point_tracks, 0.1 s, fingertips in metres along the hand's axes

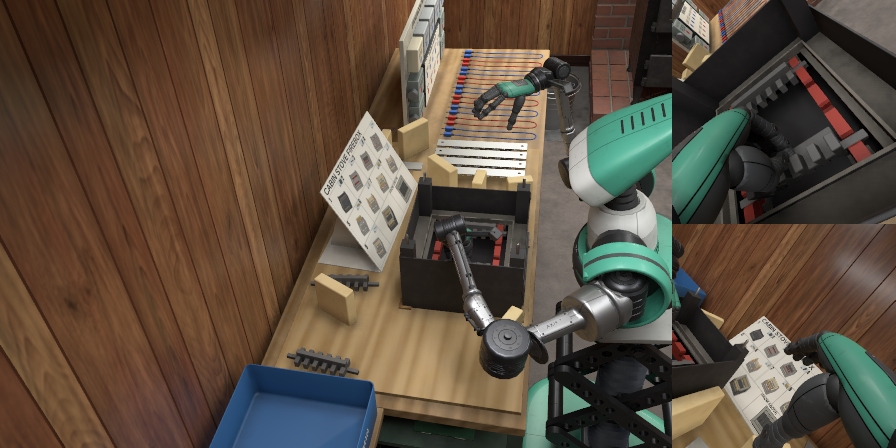R 445 -289 1929, -44 80 40, -83 -20 -52, 96, tips 15 -12 123, 21 106 124, 4 106 125, -13 107 122, -28 104 102. L 331 100 1783, 14 79 59, -26 61 -75, 0, tips 15 -56 117, 22 -58 125, 4 -58 124, -12 -57 120, -27 -56 109. Base. Camera 1360, -11 -77 -63
0: (517.9, 81.7, 1.882)
1: (508.9, 125.4, 1.959)
2: (479.4, 113.8, 1.899)
3 thumb: (0.015, -0.012, 0.123)
4 index: (0.021, 0.106, 0.124)
5 middle: (0.004, 0.106, 0.125)
6 ring: (-0.013, 0.107, 0.122)
7 little: (-0.028, 0.104, 0.102)
10: (462.2, 225.1, 1.711)
11: (462.9, 264.4, 1.775)
12: (463.8, 259.3, 1.790)
13 thumb: (0.015, -0.056, 0.117)
14 index: (0.022, -0.058, 0.125)
15 middle: (0.004, -0.058, 0.124)
16 ring: (-0.012, -0.057, 0.120)
17 little: (-0.027, -0.056, 0.109)
base: (0.000, 0.000, 0.000)

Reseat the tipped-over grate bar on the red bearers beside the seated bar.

0: (518.0, 81.8, 1.880)
1: (508.9, 125.5, 1.958)
2: (479.4, 113.9, 1.898)
10: (462.0, 223.5, 1.704)
11: (462.7, 262.9, 1.768)
12: (463.6, 257.9, 1.783)
13 thumb: (0.019, -0.070, 0.108)
14 index: (0.020, -0.039, 0.117)
15 middle: (0.005, -0.050, 0.120)
17 little: (-0.027, -0.057, 0.109)
base: (0.000, 0.000, 0.001)
